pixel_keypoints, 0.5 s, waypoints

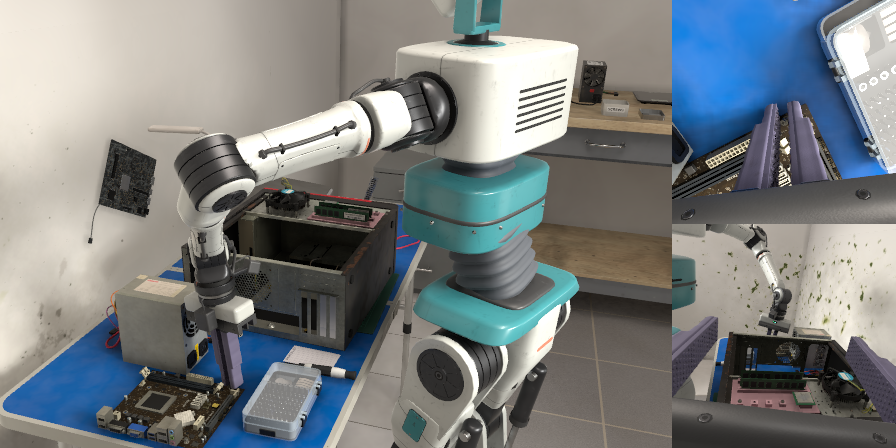R 116 -244 1632, -49 32 -81, -87 -19 45, 128. L -191 284 1209, 10 93 34, 81 12 -57, 9. Base. Camera 739, 1 -93 -38

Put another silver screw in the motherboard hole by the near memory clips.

R565339500 L384613487402703485388697488 B500500500
